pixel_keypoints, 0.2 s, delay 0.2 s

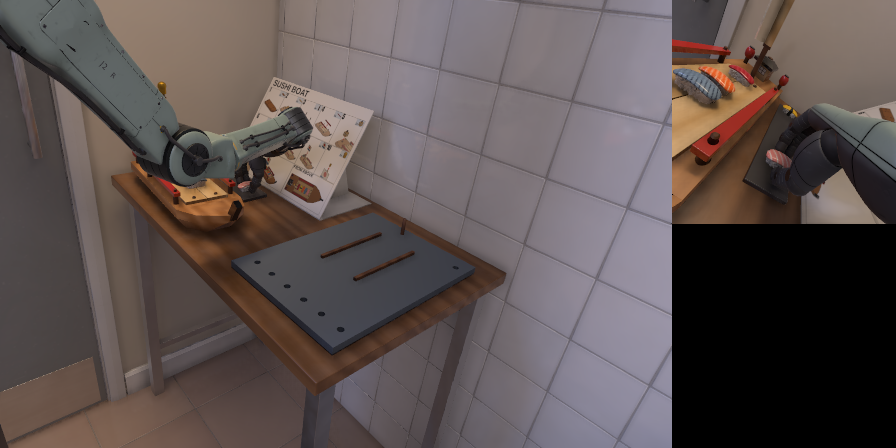R -239 -112 1244, -23 78 58, -61 -58 54, 27, tips 19 33 148, 30 79 150, 8 80 149, -14 50 73. Base. Camera 1372, 10 -88 -46

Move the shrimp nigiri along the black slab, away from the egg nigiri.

R417378499417444498406428501t500495501i500501500m500501500r500500501 B500500500
